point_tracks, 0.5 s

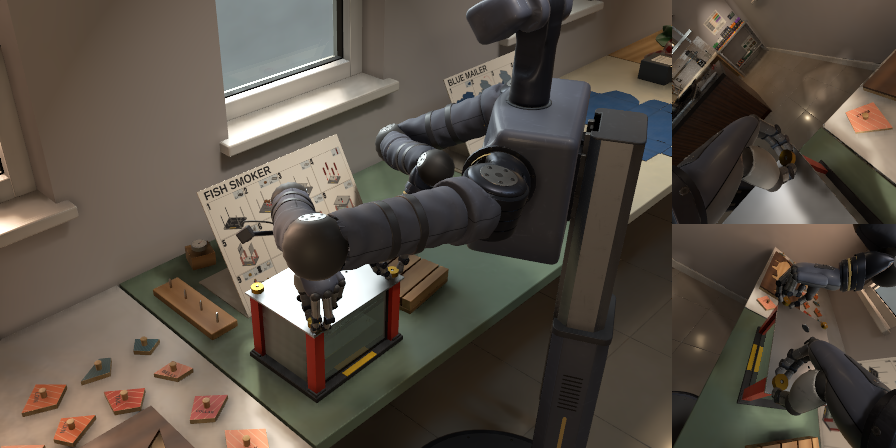R 114 92 1514, 2 86 52, -87 26 -41, 17, tips 15 30 124, 24 62 125, 6 63 125, -10 43 56, -22 41 51. L -40 177 1382, 2 85 53, -49 -45 74, 17, tips 16 -30 124, 24 -63 125, 6 -63 126, -10 -43 56, -22 -42 51. Base. Camera 1062, -1 -85 -53
0: (392.9, 217.2, 1.453)
1: (399.4, 265.8, 1.522)
2: (383.7, 271.2, 1.507)
3: (0.015, 0.030, 0.124)
4: (0.024, 0.062, 0.125)
5: (0.006, 0.063, 0.125)
6: (-0.010, 0.043, 0.056)
7: (-0.022, 0.041, 0.051)
10: (311.1, 265.8, 1.319)
11: (308.5, 313.9, 1.396)
12: (318.1, 325.0, 1.368)
13: (0.016, -0.030, 0.124)
14: (0.024, -0.063, 0.125)
15: (0.006, -0.063, 0.126)
16: (-0.010, -0.043, 0.056)
17: (-0.022, -0.042, 0.051)
base: (0.000, 0.000, 0.000)

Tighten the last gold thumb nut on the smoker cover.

0: (393.7, 217.1, 1.451)
1: (397.3, 267.6, 1.516)
2: (386.4, 268.9, 1.512)
3: (0.017, 0.043, 0.120)
4: (0.023, 0.055, 0.124)
5: (0.006, 0.056, 0.123)
7: (-0.021, 0.041, 0.052)
10: (311.7, 265.0, 1.319)
11: (312.6, 315.0, 1.392)
12: (314.8, 322.6, 1.373)
13: (0.014, -0.042, 0.120)
14: (0.023, -0.056, 0.123)
15: (0.006, -0.056, 0.123)
